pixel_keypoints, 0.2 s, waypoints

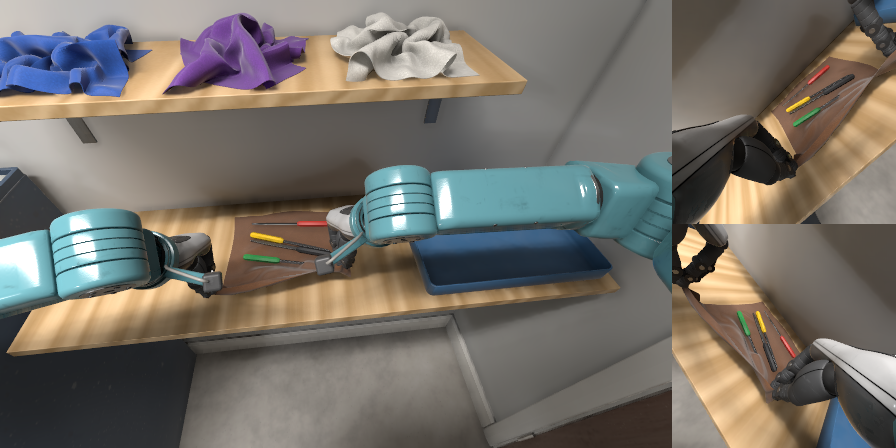R 16 61 508, 2 72 69, -37 -64 68, 0, tips 14 44 125, 23 51 126, 4 50 125. L -203 101 484, 1 74 67, 9 67 -74, 0, tips 13 -42 125, 21 -45 124, 7 -50 127. Base. Camera 491, 0 -68 -74

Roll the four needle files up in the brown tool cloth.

R512489505515577499511564500t504527488i496481491m501492496 L349524517372612511374597511t505472487i498514493m497511494 B500500500
